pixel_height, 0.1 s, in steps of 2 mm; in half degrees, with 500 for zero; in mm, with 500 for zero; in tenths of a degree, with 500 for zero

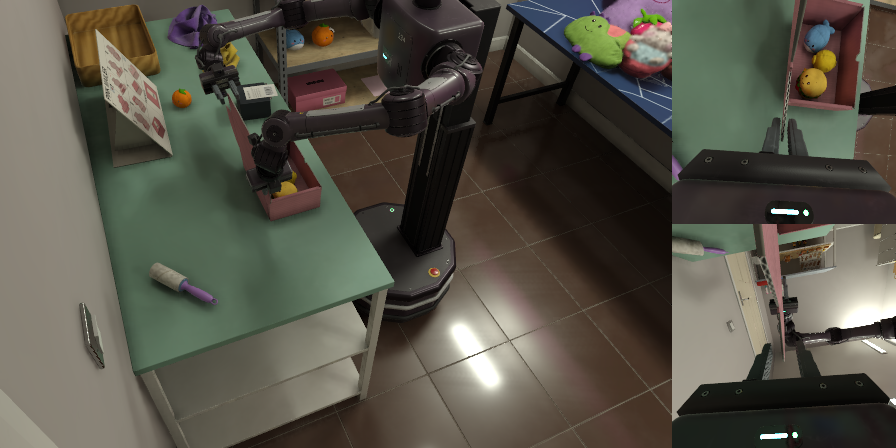R -271 936 1309, 41 0 -91, 91 -8 41, 34. L -142 1044 1046, -11 92 38, 90 -8 43, 10. Base. Camera 2015, 3 75 66, 100 -4 0

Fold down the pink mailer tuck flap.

R228097539500500500466 L267188485500500500490 B500500500
